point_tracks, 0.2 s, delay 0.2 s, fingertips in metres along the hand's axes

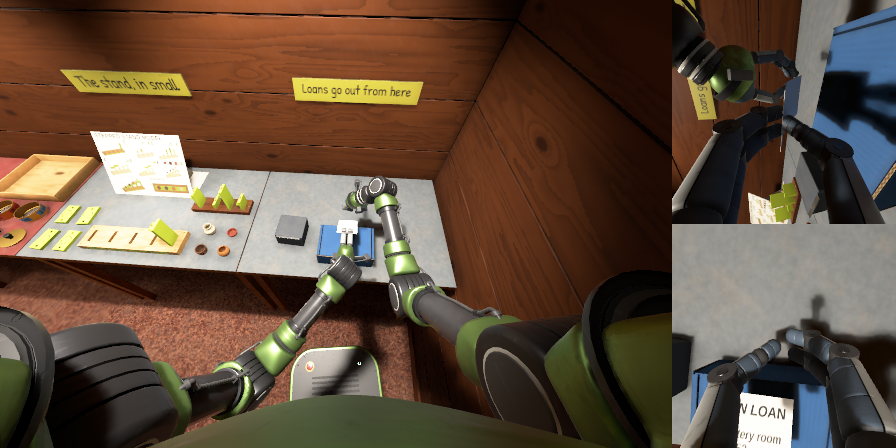R 78 -64 961, -3 21 98, 100 -8 5, 6, tips 0 -12 145, 12 11 147, -12 11 147. L 41 37 836, 9 -67 74, -3 74 67, 0, tips 0 5 145, 12 -8 146, -12 -7 147. Base. Head -3 56. Camera 1685, 0 -56 -83
0: (356.6, 199.4, 0.843)
1: (350.2, 208.3, 0.960)
2: (356.2, 207.9, 0.961)
3 thumb: (0.000, -0.012, 0.145)
4 index: (0.012, 0.011, 0.147)
5 middle: (-0.012, 0.011, 0.147)
10: (344.1, 258.0, 0.748)
11: (345.8, 234.7, 0.843)
12: (346.1, 230.9, 0.830)
13 thumb: (0.000, 0.005, 0.145)
14 index: (0.012, -0.008, 0.146)
15 middle: (-0.012, -0.007, 0.147)
base: (0.000, 0.000, 0.000)
head: (-0.055, 0.974)

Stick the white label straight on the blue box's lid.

0: (353.1, 206.3, 0.825)
1: (346.5, 214.7, 0.942)
2: (352.7, 214.0, 0.943)
3 thumb: (0.000, -0.012, 0.146)
4 index: (0.012, 0.010, 0.147)
10: (343.8, 261.1, 0.765)
11: (345.4, 239.0, 0.864)
12: (345.7, 235.2, 0.851)
13 thumb: (0.000, -0.005, 0.140)
14 index: (0.012, 0.003, 0.141)
15 middle: (-0.012, 0.004, 0.142)
